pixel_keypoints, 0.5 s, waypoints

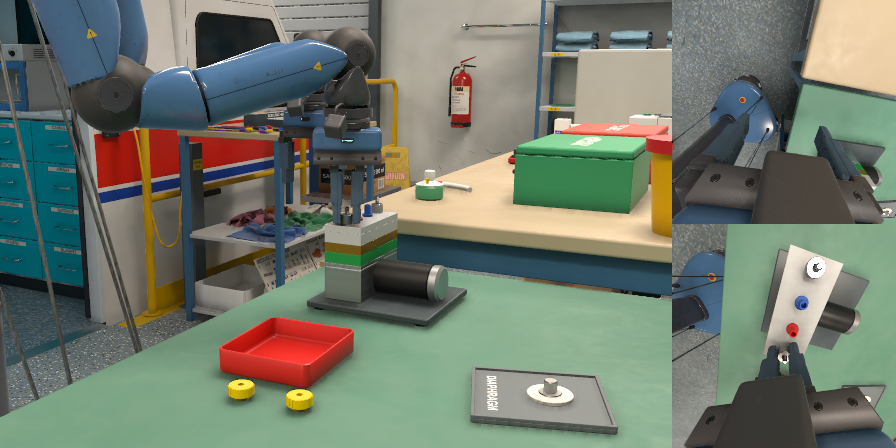R 15 -14 1094, -1 98 20, 100 1 -1, 17. L -42 -83 1378, 0 98 20, 88 9 -46, 94. Base. Camera 347, 0 -98 -20

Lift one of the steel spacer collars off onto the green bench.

R498327485489454486508455486 L475330500
